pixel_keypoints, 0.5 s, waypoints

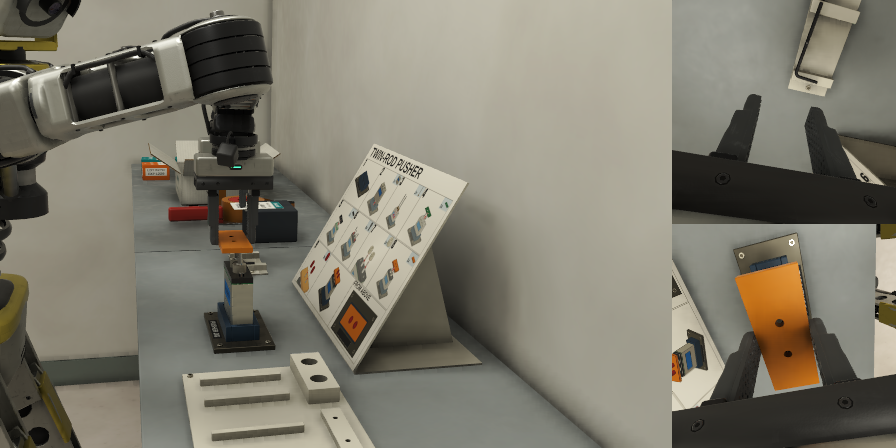R -154 17 1159, -4 98 22, -97 2 -26, 43. L -205 -44 1488, -3 97 22, 97 -3 26, 40. Base. Camera 436, 3 -97 -22

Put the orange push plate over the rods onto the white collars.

R402402510421519510383520511 L393372500 B500500500
